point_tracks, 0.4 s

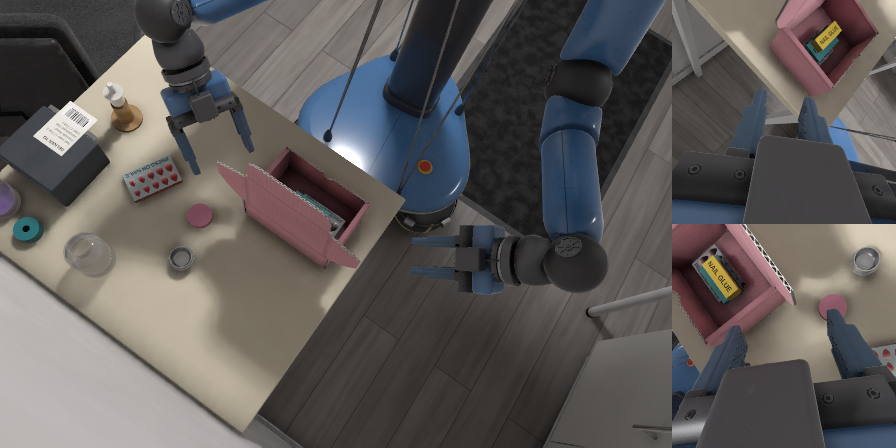R -185 -113 838, 22 77 60, -89 41 -21, 82. L 134 50 805, -77 0 64, 3 -100 3, 34. Base. Camera 898, 12 -31 -94
0: (191.5, 83.6, 0.766)
1: (249.1, 140.9, 0.849)
2: (190.1, 165.2, 0.827)
10: (496.2, 258.8, 0.729)
11: (421.7, 237.7, 0.806)
12: (420.9, 272.8, 0.804)
base: (0.000, 0.000, 0.000)

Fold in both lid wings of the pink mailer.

0: (166.3, 92.3, 0.756)
1: (234.1, 137.1, 0.845)
2: (184.0, 175.5, 0.816)
10: (469.3, 277.2, 0.718)
11: (403.8, 248.6, 0.806)
12: (394.8, 282.3, 0.796)
